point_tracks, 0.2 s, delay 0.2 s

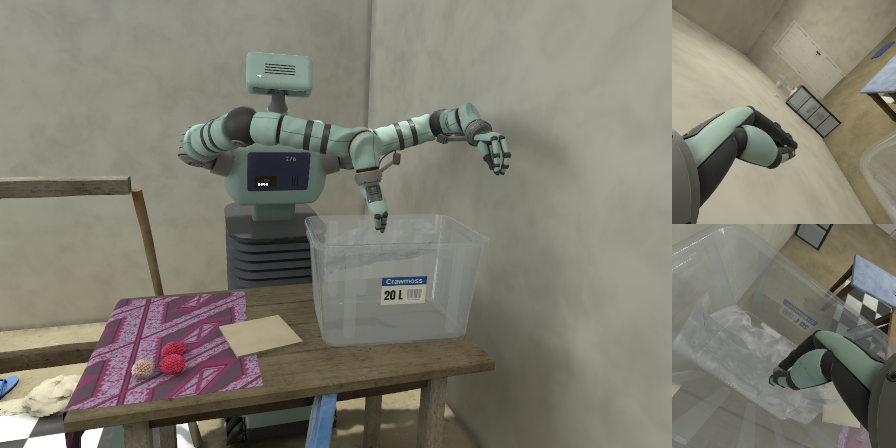R 110 9 1095, 14 71 69, 10 68 -73, 0, tips 13 32 106, 14 43 105, 5 38 53. L 364 -122 1019, 12 96 -26, -26 28 92, 0, tips 11 -37 103, 19 -42 105, 3 -42 105. Camera 1109, 2 -97 -24
0: (376.6, 189.0, 1.013)
1: (379.7, 224.0, 1.103)
2: (381.1, 229.7, 1.088)
3: (0.013, 0.032, 0.106)
4: (0.014, 0.043, 0.105)
5: (0.005, 0.038, 0.053)
10: (485.6, 121.1, 1.050)
11: (493.8, 170.7, 1.028)
12: (499.1, 167.3, 1.009)
13: (0.011, -0.037, 0.103)
14: (0.019, -0.042, 0.105)
15: (0.003, -0.042, 0.105)

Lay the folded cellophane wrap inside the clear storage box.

0: (376.1, 215.3, 1.031)
1: (377.8, 247.6, 1.121)
2: (379.1, 253.5, 1.107)
3: (0.013, 0.045, 0.102)
4: (0.016, 0.032, 0.102)
10: (485.6, 121.0, 1.050)
11: (493.9, 170.6, 1.028)
12: (499.1, 167.1, 1.010)
13: (0.012, -0.038, 0.102)
14: (0.019, -0.041, 0.105)
15: (0.003, -0.040, 0.105)
